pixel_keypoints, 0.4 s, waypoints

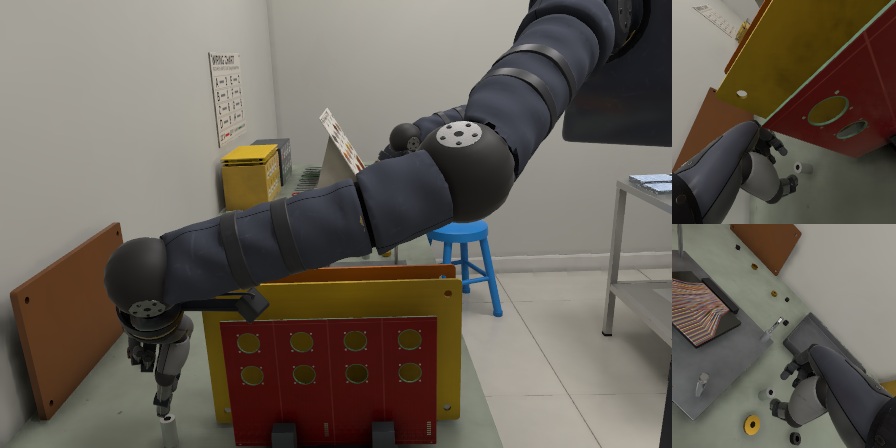R 67 10 1249, 5 96 29, -99 10 -14, 18, tips 15 24 124, 16 70 125, 6 43 74, -10 40 66, -21 39 59. L -204 206 658, -16 95 27, 10 29 -95, 18, tips 15 -24 124, 15 -71 125, 7 -43 74, -10 -40 66, -21 -39 60. Base. Camera 448, -5 -96 -29

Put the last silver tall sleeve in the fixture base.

R527449507538522507519525506t500501500i499499500m500500500r500500500l501500500 L341651516328798511335766517t500499500i499502500m500500500r500500499l499500500 B500500500
